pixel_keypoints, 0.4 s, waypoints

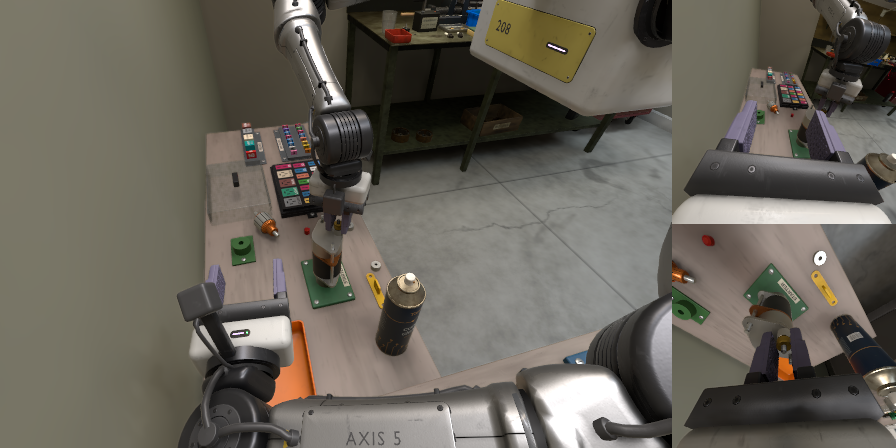R 5 -5 606, -2 73 69, 96 21 -18, 18. L -106 67 395, -15 -68 72, 99 -9 13, 62. Base. Camera 591, 3 -73 -69

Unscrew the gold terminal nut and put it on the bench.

R504414500495483520508507479 L407731500
